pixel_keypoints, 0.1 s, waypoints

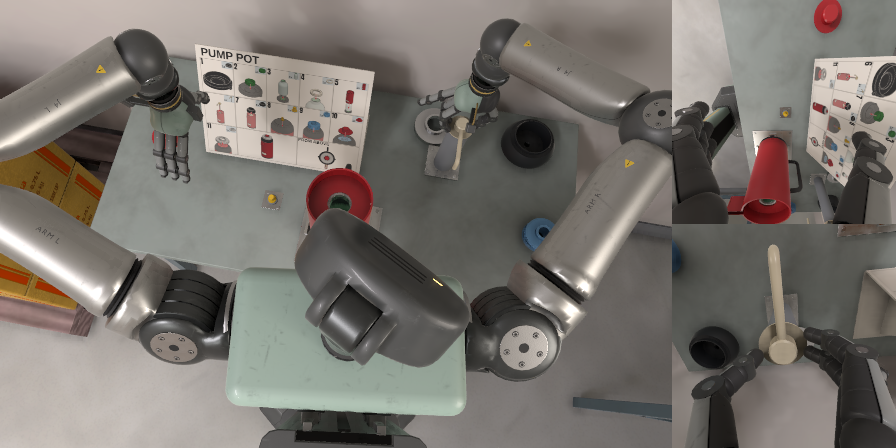R 291 -236 1126, -2 29 96, -98 -19 4, 46, tips 0 -33 145, 23 31 147, 0 30 147, -23 101 130. L -292 -175 987, 0 29 96, 26 -92 28, 126, tips 0 87 137, 23 -86 139, 0 -86 139, -23 -86 139. Base. Camera 1225, 0 -30 -95

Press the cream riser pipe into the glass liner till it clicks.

R641302500638349500613341500t500500500i500501500m500501500r500501499 L335323500367323500341417500t500501500i500500499m500500500r500499500 B499501500
